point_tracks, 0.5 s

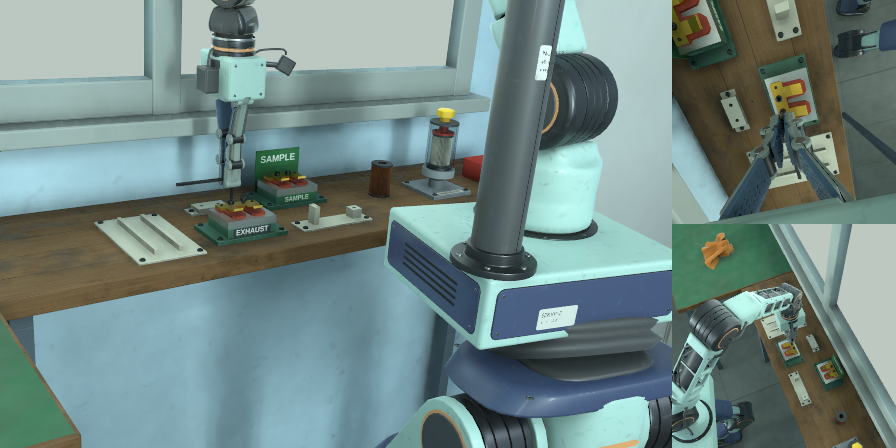R -162 -78 1215, -7 93 36, 57 33 -75, 4. Camera 454, 8 -93 -35
0: (230.9, 94.5, 1.172)
1: (225.0, 169.9, 1.224)
2: (232.4, 174.4, 1.206)

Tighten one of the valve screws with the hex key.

0: (234.4, 94.9, 1.171)
1: (224.7, 172.4, 1.211)
2: (237.8, 172.6, 1.216)
